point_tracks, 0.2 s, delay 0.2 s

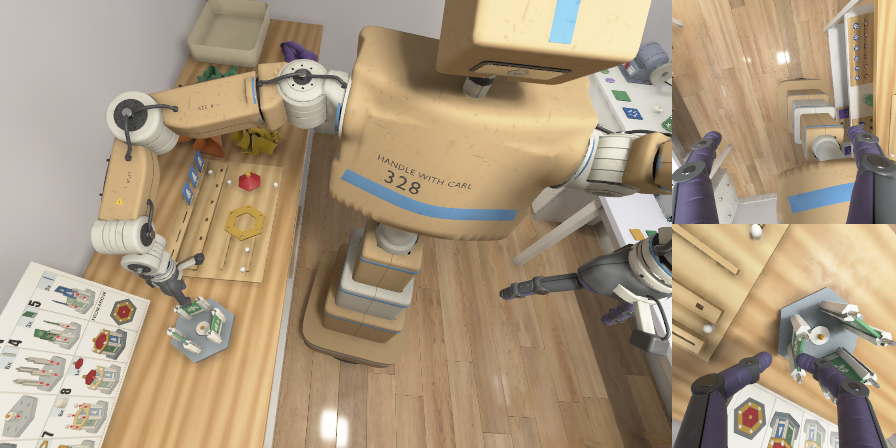R -389 176 826, -7 51 86, 49 76 -42, 24, tips 0 -21 145, 0 20 147. L 328 120 471, -8 49 87, -97 -24 4, 126, tips 0 75 146, 0 -74 147. Base. Camera 972, 8 -50 -86
0: (165.9, 273.9, 0.723)
1: (181.0, 284.4, 0.835)
2: (186.1, 298.9, 0.817)
3: (0.000, -0.021, 0.145)
4: (0.000, 0.020, 0.147)
10: (631.2, 276.1, 0.367)
11: (509.5, 292.4, 0.474)
12: (609.2, 317.5, 0.468)
13: (0.000, 0.075, 0.146)
14: (0.000, -0.074, 0.147)
base: (0.000, 0.000, 0.000)

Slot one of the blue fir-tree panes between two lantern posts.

0: (163.6, 232.8, 0.763)
1: (176.3, 249.1, 0.873)
2: (185.5, 259.9, 0.859)
3: (0.000, -0.021, 0.146)
4: (0.000, 0.021, 0.146)
10: (630.8, 275.5, 0.367)
11: (509.3, 292.0, 0.474)
12: (609.0, 317.1, 0.468)
